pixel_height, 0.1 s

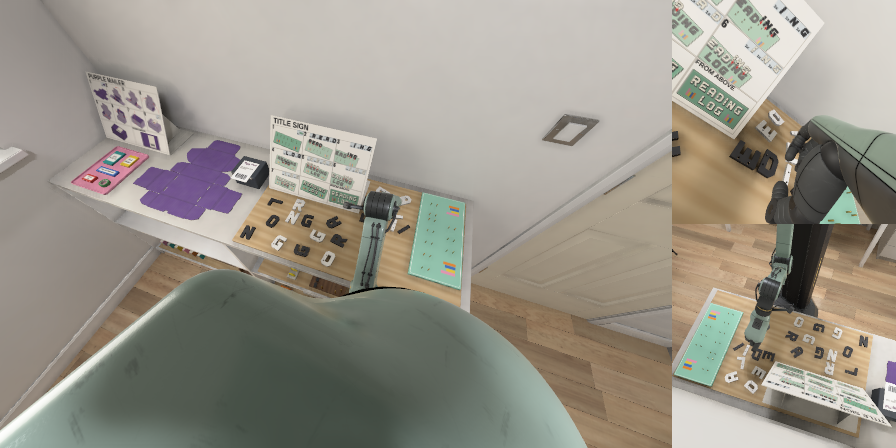R 165 697 449, 7 100 -4, 44 1 90, 21, tips 22 28 129, 23 85 131, 8 52 90, -13 48 79. Base. Head 41 58. Camera 791, 0 85 52, 100 0 0

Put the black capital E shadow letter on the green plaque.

R371214073504492506499t500500500i500500500m500500500r500500500 B500500500
